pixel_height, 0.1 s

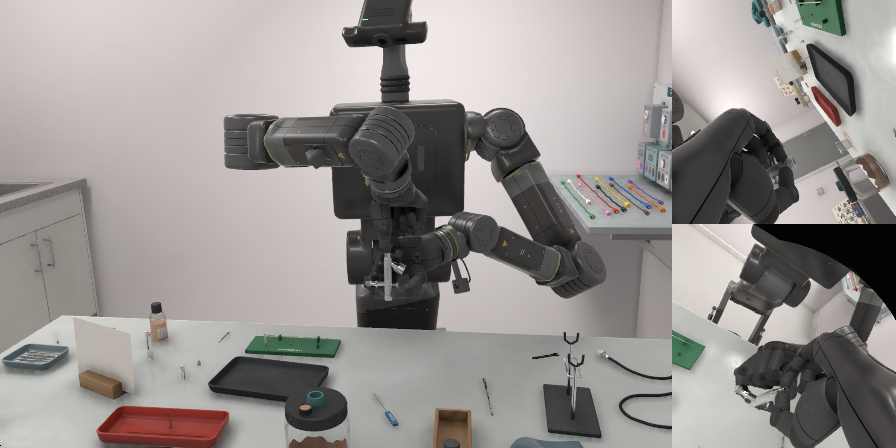R 74 283 938, -1 100 4, 31 -4 95, 0, tips 18 35 106, 19 54 108, 6 44 67, -10 41 60, -21 40 55. L 64 350 930, -37 24 -90, 92 0 -38, 0, tips 18 -35 106, 19 -54 108, 7 -45 63, -10 -43 56, -22 -42 51. Base. Camera 502, -1 24 97, 100 4 0

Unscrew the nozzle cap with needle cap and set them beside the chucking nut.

R389252218500466501501t500502499i500497499m500500500r500500500l500500500 L384293152t502480488i505520482m500500500r500501501l501500500
